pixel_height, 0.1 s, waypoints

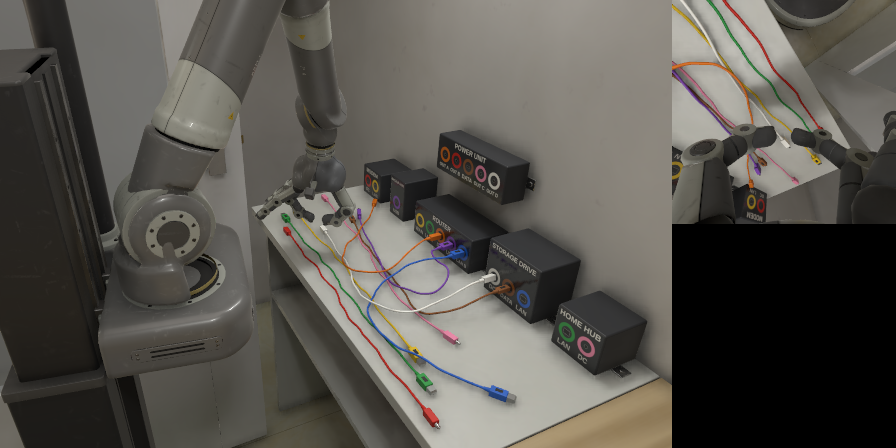R -41 563 1072, -4 98 18, -97 -9 23, 17, tips 0 -21 158, 30 124 156, 0 19 160, -30 123 158. Camera 648, 0 47 88, 100 0 0

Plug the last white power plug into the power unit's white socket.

R318215069503451497499t500500500i500500500m500501500r500502498
